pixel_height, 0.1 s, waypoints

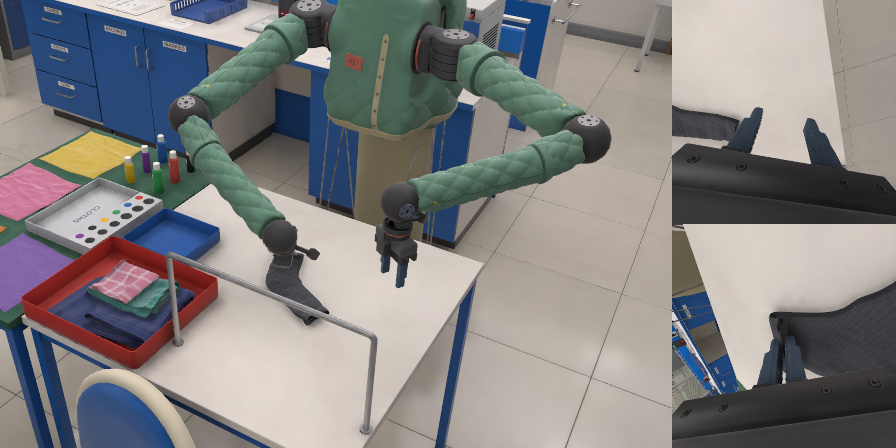R -81 1206 1635, 9 75 66, -9 67 -74, 6. L 179 1074 1386, 0 100 0, 50 0 -87, 54. Base. Camera 1242, 2 56 83, 100 -4 0

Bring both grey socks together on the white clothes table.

R289254036495500501518 L391274168500500501500 B499500500
